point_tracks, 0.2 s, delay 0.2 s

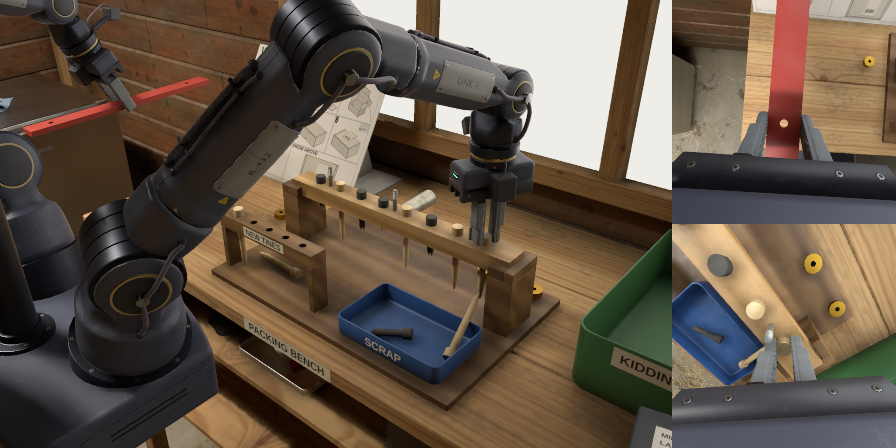R 226 16 986, 3 87 49, 96 -16 23, 16. L -421 -241 1293, 33 63 70, 72 31 -62, 36. Base. Camera 1492, -4 -87 -48
0: (491.6, 160.3, 0.927)
1: (474.1, 235.4, 0.982)
2: (495.7, 231.4, 0.990)
10: (85.6, 51.5, 1.209)
11: (129.2, 103.9, 1.276)
12: (114.6, 98.4, 1.310)
base: (0.000, 0.000, 0.000)

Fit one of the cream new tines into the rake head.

0: (491.5, 161.5, 0.928)
1: (469.5, 237.3, 0.982)
2: (500.0, 231.6, 0.993)
10: (85.5, 51.4, 1.209)
11: (127.5, 103.2, 1.279)
12: (116.0, 98.9, 1.306)
